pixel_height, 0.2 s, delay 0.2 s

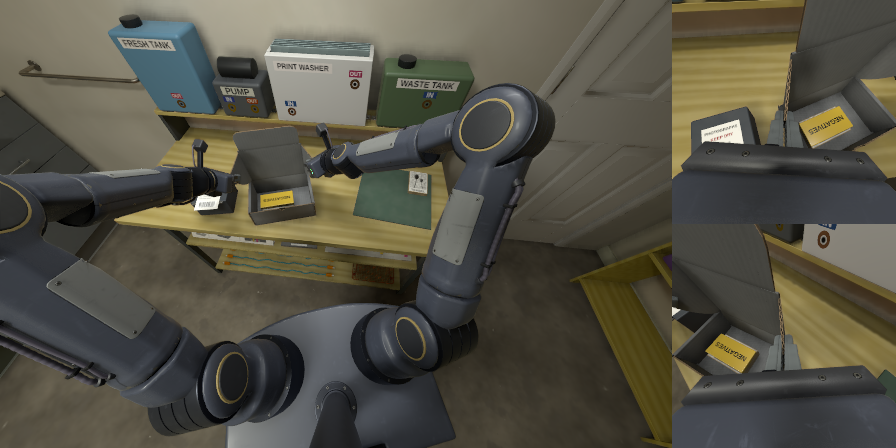R -81 507 566, -52 58 63, 75 -5 66, 2. L -319 519 507, 18 66 73, 96 5 -28, 2. Base. Camera 674, 0 84 54, 100 0 0

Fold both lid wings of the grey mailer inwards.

R307164163503525504498 L238179151504474498498 B500500500
